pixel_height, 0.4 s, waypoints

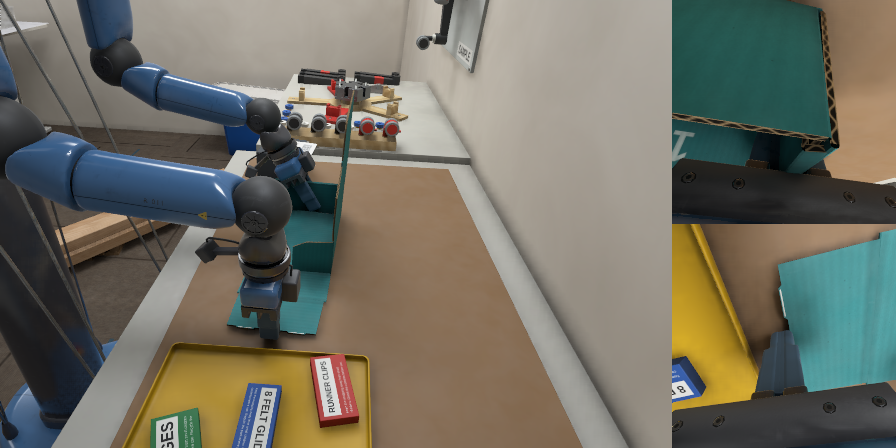R -76 486 463, 1 100 5, 9 -5 99, 0. L -26 477 852, 50 87 -4, 9 0 100, 13. Base. Camera 512, 3 53 85, 100 -5 0

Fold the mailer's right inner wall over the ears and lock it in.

R272313045528500498540 L313206023499500499491 B500500500
